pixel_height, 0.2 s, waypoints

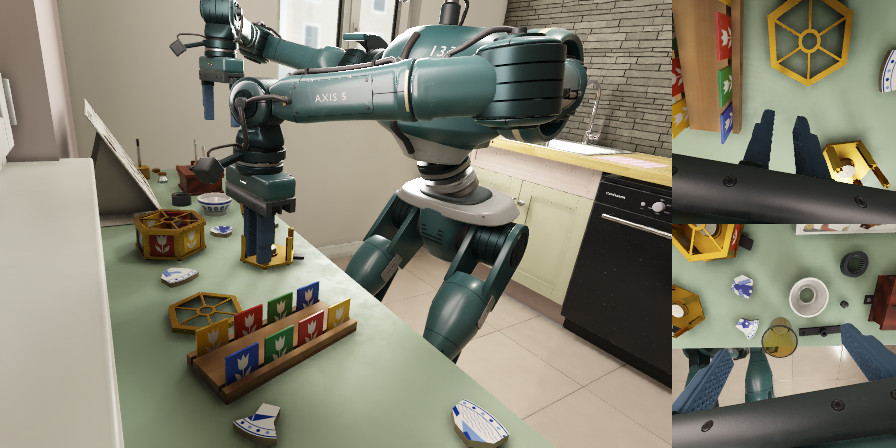R -239 106 909, 0 100 0, -67 0 74, 110. L -95 250 548, 0 100 1, -65 -1 76, 21. Base. Camera 339, 3 34 94, 100 -8 0

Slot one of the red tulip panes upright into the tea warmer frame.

R221117233 L253266088499494499500 B500500500
